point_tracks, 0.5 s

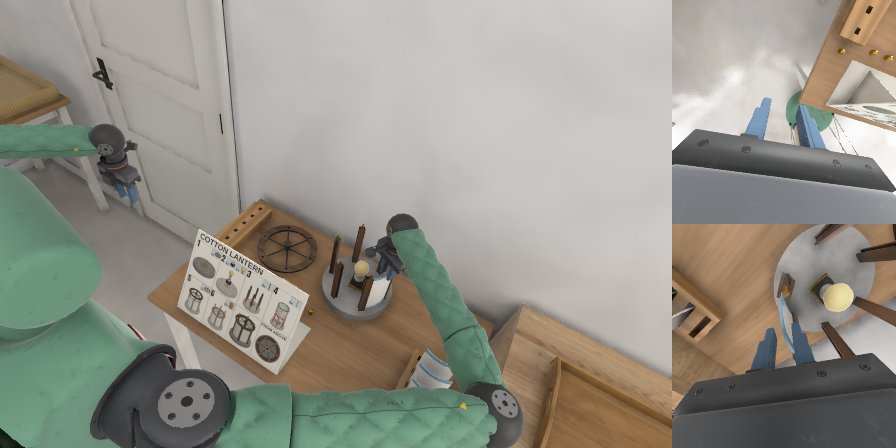R 161 155 1233, -11 68 73, -55 -65 52, 22. L -649 -88 1215, -12 68 73, 89 39 -22, 36. Base. Camera 1981, 11 -68 -73
0: (394.3, 248.1, 1.145)
1: (389.9, 276.8, 1.222)
2: (381.7, 267.2, 1.244)
10: (115.7, 164.7, 1.128)
11: (134.0, 198.3, 1.209)
12: (120.1, 191.6, 1.221)
base: (0.000, 0.000, 0.000)

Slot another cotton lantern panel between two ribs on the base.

0: (411.7, 261.4, 1.081)
1: (404.6, 292.0, 1.154)
2: (398.6, 279.3, 1.183)
10: (115.5, 164.7, 1.127)
11: (133.9, 198.3, 1.208)
12: (119.9, 191.6, 1.221)
